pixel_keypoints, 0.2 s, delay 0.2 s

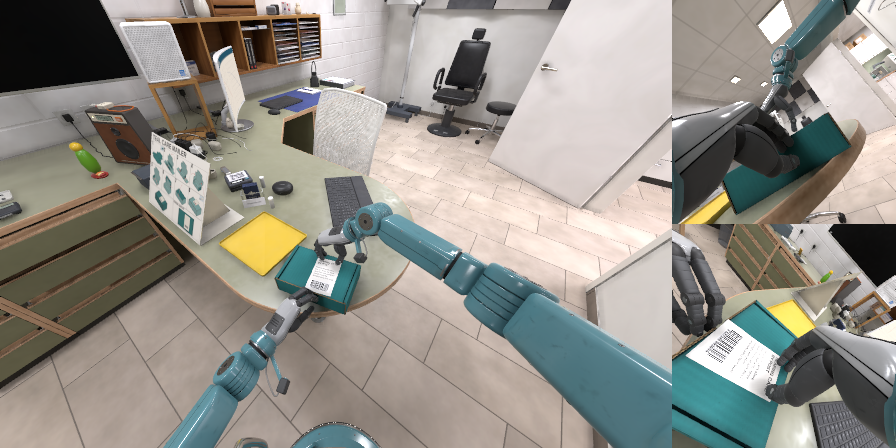R -16 104 676, -2 71 70, -91 -30 28, 34, tips 16 23 124, 21 71 125, 4 72 125. L -66 216 606, 52 0 85, -22 96 14, 15, tips 15 -32 124, 21 -61 125, 5 -61 125. Base. Camera 1376, 0 -72 -70

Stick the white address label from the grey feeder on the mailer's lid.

R496510506505556503486544508t499497500i500500500m500500500 L442642501473628502476607500t500500500i500500500m499499500 B500500500
